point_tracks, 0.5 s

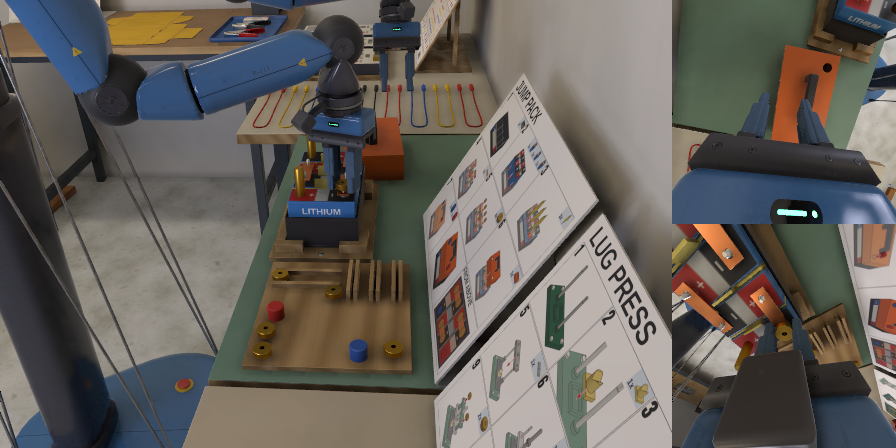R 13 -69 1003, 4 86 51, 89 20 -41, 25. L 126 -287 1279, 3 99 11, -100 2 4, 40. Base. Camera 570, -4 -86 -51
0: (339.9, 109.9, 0.942)
1: (330.7, 178.3, 1.012)
2: (355.4, 183.0, 0.994)
10: (395.2, 24.5, 1.266)
11: (381.4, 84.8, 1.281)
12: (410.8, 83.9, 1.278)
base: (0.000, 0.000, 0.000)

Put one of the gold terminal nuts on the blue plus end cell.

0: (340.1, 111.8, 0.942)
1: (342.6, 177.8, 1.017)
2: (343.7, 186.8, 0.989)
10: (395.4, 24.6, 1.266)
11: (381.6, 84.9, 1.281)
12: (411.0, 84.0, 1.278)
